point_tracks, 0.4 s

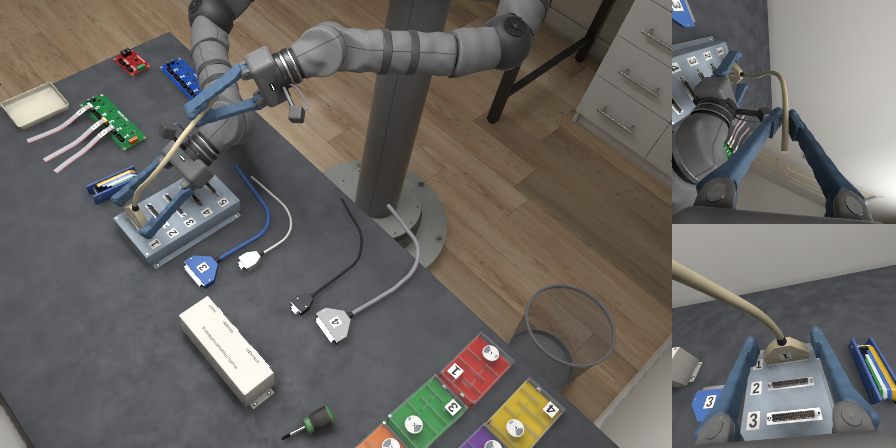R -382 -18 1198, -71 70 -7, -67 -63 40, 82. L -241 -189 1086, -90 44 2, -24 -45 -86, 5. Camera 1073, 8 -57 -82
0: (179.6, 169.2, 1.206)
1: (148.4, 230.5, 1.178)
2: (119.3, 196.7, 1.218)
10: (256.9, 81.8, 1.084)
11: (191.3, 108.5, 1.075)
12: (197.5, 117.3, 1.097)

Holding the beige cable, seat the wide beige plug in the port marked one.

0: (180.8, 174.7, 1.219)
1: (149.6, 235.2, 1.190)
2: (120.6, 201.2, 1.230)
10: (257.1, 81.8, 1.084)
11: (192.1, 109.4, 1.077)
12: (197.1, 116.4, 1.095)
